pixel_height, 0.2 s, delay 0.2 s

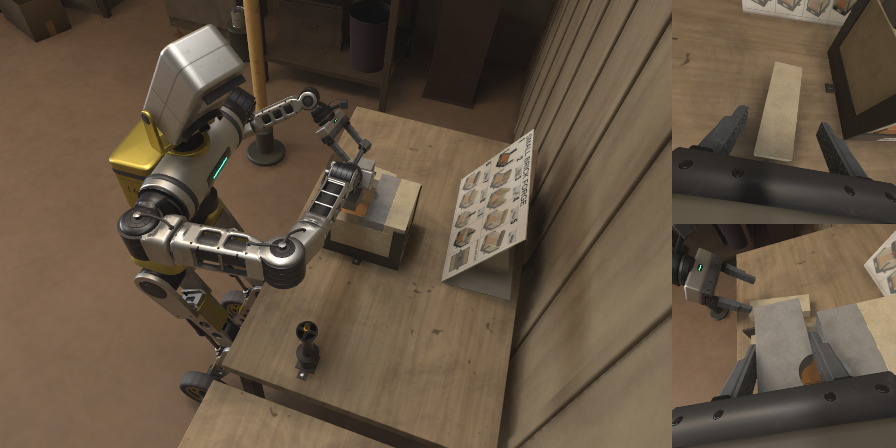R 95 977 969, 25 66 71, 94 0 -33, 57. L 87 1088 1189, 67 65 -36, -47 0 -88, 83. Base. Camera 1193, 3 78 63, 100 -3 0

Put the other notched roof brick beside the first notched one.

R358177201500500500490 L351148105 B500500500
